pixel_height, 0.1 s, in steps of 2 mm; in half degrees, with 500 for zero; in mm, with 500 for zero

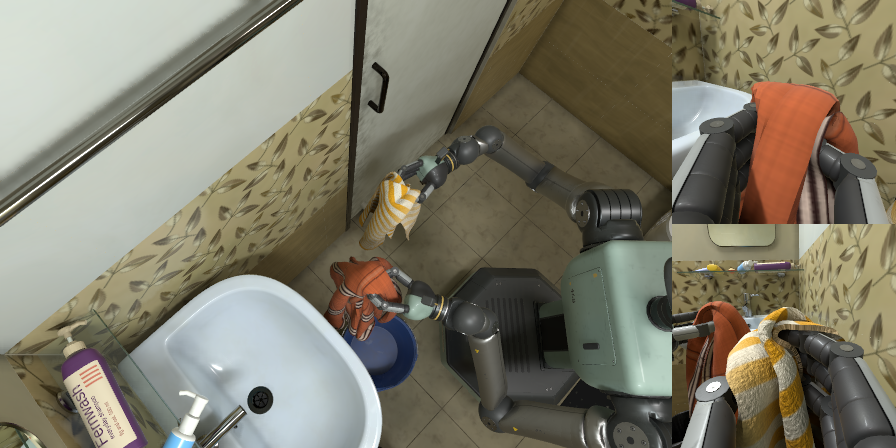R 149 996 392, -80 -16 -58, -58 -4 81, 3, tips 0 -9 142, 23 3 144, 0 12 147, -23 -4 142. L 77 991 159, -94 -8 33, 33 -3 94, 3, tips 0 12 142, 23 -8 146, 0 -9 146, -23 -7 145. Camera 1898, -1 95 30, 100 1 0

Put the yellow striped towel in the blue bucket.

R398191451500500500497t500523486i500487493m500477490r500495497 L375287450500500500497t500476487i500516492m500517492r500514494
